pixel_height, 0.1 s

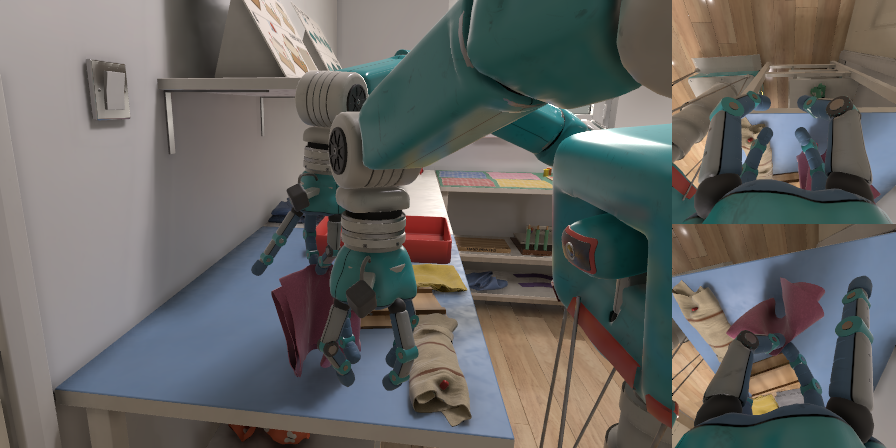R -23 205 589, -8 100 0, -44 -4 90, 0, tips 0 -8 120, 83 0 119, 0 6 120, -84 0 118. L 36 251 421, 1 100 -1, -82 0 -57, 43, tips 0 29 123, 28 0 123, 0 -28 123, -28 0 123. Base. Camera 371, 0 24 97, 100 0 0

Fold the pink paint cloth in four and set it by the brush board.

R318265165499512499500t500516489i502500498m500477483r499500500 L370363120500500500501t500501500i500500500m500499500r500500500 B500500500
